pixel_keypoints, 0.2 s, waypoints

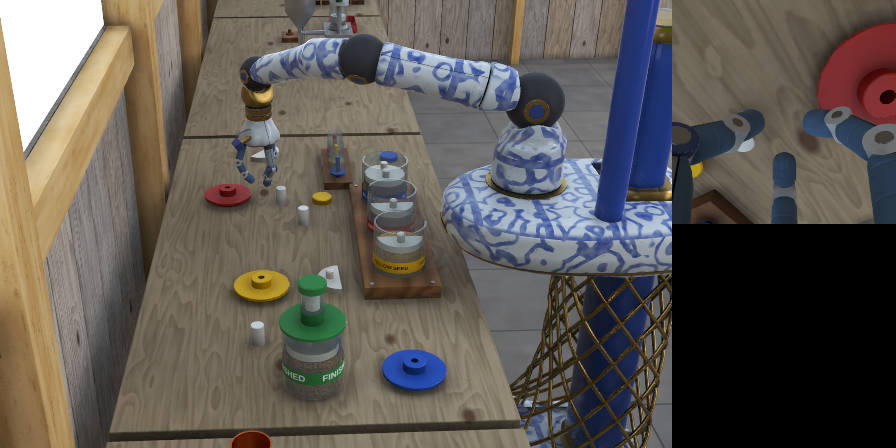R -173 -109 2119, 1 88 47, -53 -39 75, 32, tips 0 -24 146, 20 12 147, -20 12 147. Base. Camera 1749, 0 -88 -47

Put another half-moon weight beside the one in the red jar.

R423357500432435499419422501t500500500i500500500m500500500 B498457500
